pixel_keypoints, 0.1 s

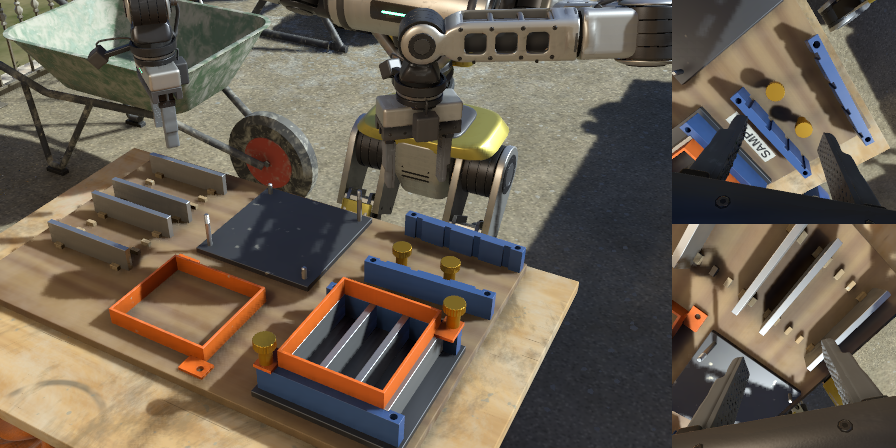R -275 -153 1299, 2 82 57, -40 -51 76, 68. L 115 -71 1160, 1 83 56, 98 -12 16, 66. Base. Camera 781, -1 -82 -57

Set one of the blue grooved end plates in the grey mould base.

R309275490322397491318361491 L593323513613426517563442509 B500500500
